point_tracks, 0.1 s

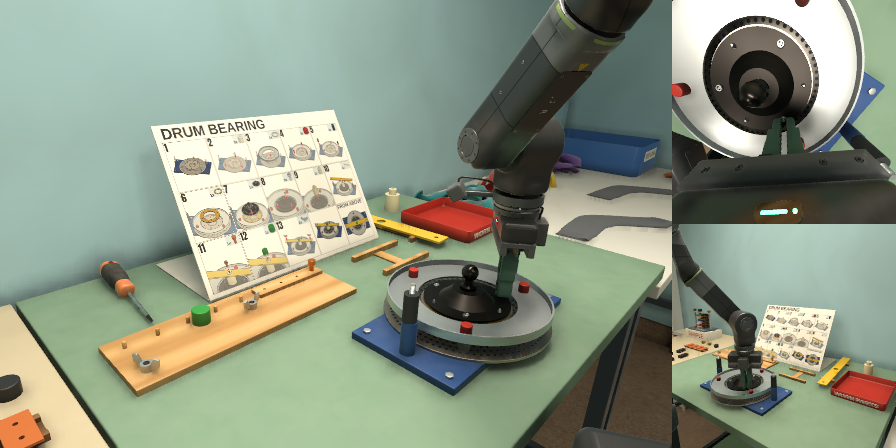R 259 97 732, -2 94 34, 20 -33 92, 7. Base. Camera 1239, 2 -94 -34
0: (514.6, 211.9, 0.691)
1: (504.0, 289.6, 0.720)
2: (501.9, 281.8, 0.745)
base: (0.000, 0.000, 0.000)

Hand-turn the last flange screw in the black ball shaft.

0: (513.2, 213.4, 0.689)
1: (498.9, 289.6, 0.723)
2: (504.2, 285.1, 0.737)
